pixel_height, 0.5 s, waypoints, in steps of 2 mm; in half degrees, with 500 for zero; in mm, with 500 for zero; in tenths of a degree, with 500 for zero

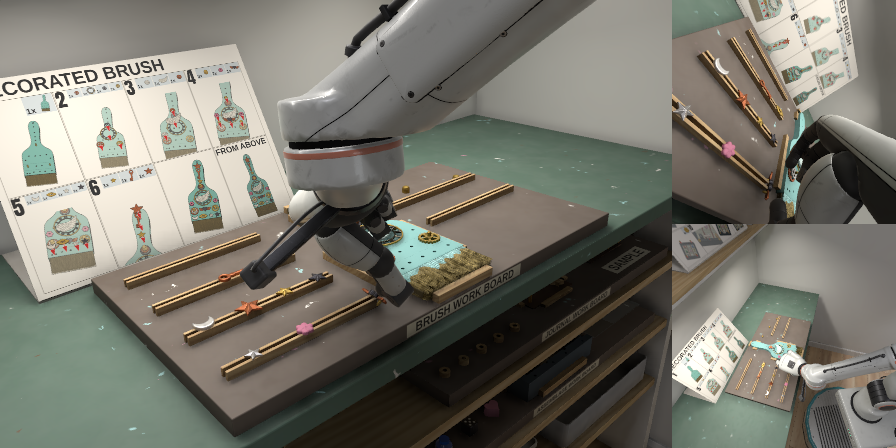R 28 347 619, 43 85 30, -49 -6 87, 30, tips 23 31 157, 23 103 159, 9 62 106, -14 57 94, -30 56 85. Base. Camera 1205, -2 41 91, 100 4 0

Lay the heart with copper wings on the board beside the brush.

R375286421467507550499t500500500i500500500m500500500r500500500l500500500 B500500500
